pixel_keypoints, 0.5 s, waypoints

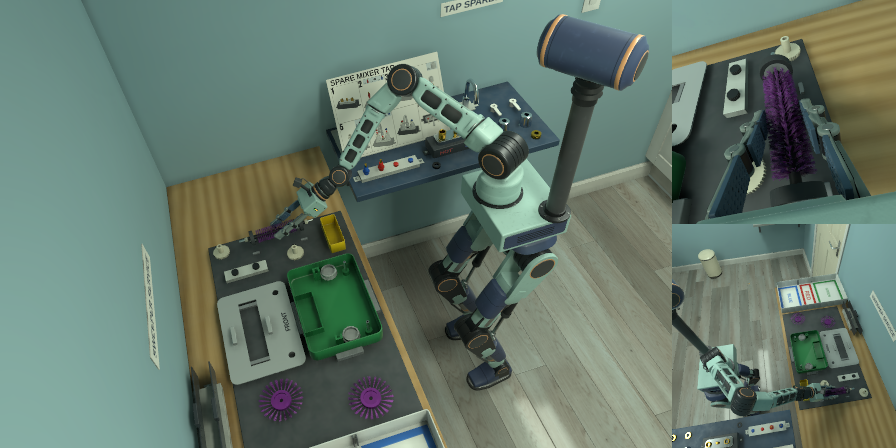R -190 13 1909, -73 61 31, -30 -70 65, 42. Base. Camera 1490, -10 -66 -74

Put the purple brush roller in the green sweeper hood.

R474478468459531457448518451 B500500500
